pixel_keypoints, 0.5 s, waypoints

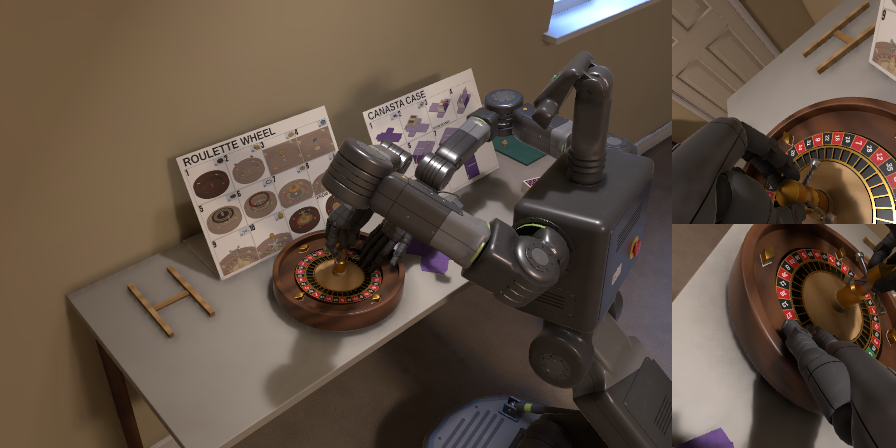R 162 78 1585, 11 75 65, -86 40 -32, 30, tips 56 104 75, 27 144 97, 5 154 101, -18 145 97, -40 123 85. L 12 51 1471, -8 82 56, 77 -31 56, 16, tips 16 -30 124, 24 -61 126, 6 -61 125, -9 -40 63, -20 -39 57. Base. Camera 1824, 1 -80 -60

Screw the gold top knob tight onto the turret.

R562494501574544501560556503t500500500i500498502m501499501r500498502l500500500 L509464501508532496500533506t503461481i497521491m500517491r499500495l500499496 B500500500
